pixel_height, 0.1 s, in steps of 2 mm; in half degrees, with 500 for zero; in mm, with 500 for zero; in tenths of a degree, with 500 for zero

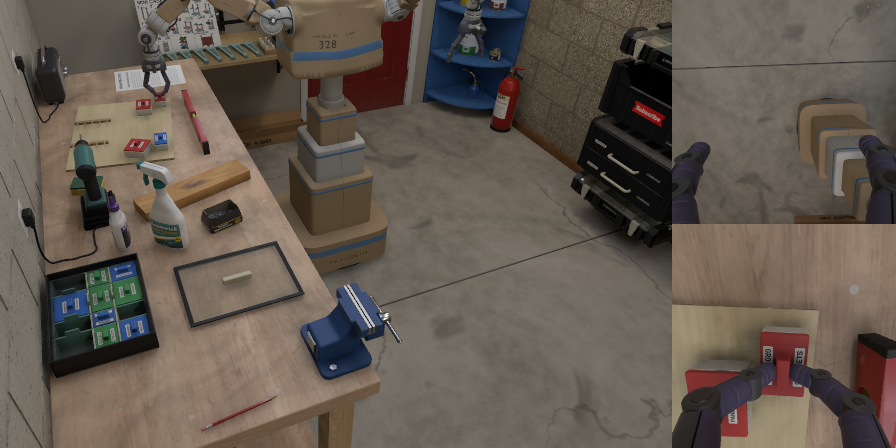R -698 1026 2089, 1 100 0, 97 -1 26, 9, tips 0 -14 145, 0 11 146. L 509 818 2028, 0 100 0, -91 0 -40, 126, tips 0 75 146, 0 -74 147. Base. Camera 1965, 1 63 78, 100 -2 0

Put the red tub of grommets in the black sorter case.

R158092469500500500491t500507498i500491496 L464055574 B500500500
